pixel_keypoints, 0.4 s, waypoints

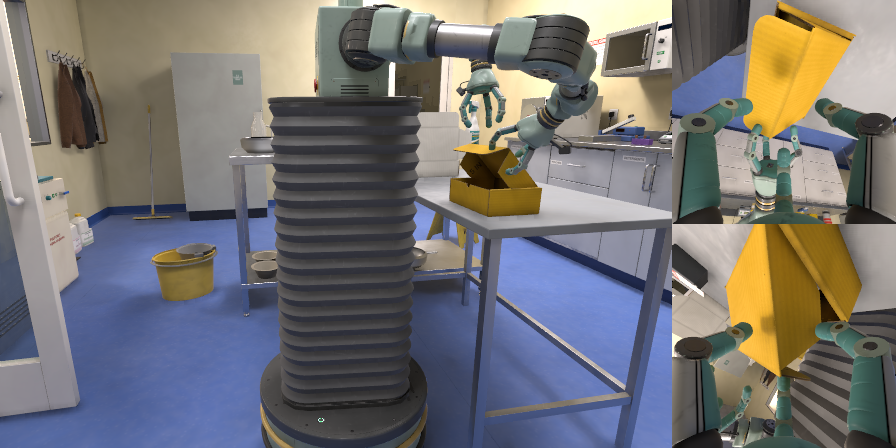R 480 -188 1132, -29 46 84, -87 25 -43, 80, tips 0 -48 147, 42 24 146, -42 24 147. L 449 -309 1221, 9 99 5, 53 -9 84, 80, tips 0 48 147, 42 -24 147, -41 -24 147. Base. Camera 1071, -1 -97 -25

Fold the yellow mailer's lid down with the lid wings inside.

R700356500680395498658403501t500500500i500500500m503500500 L653299476648361495648362495t500500500i500500500m500500500 B500500500
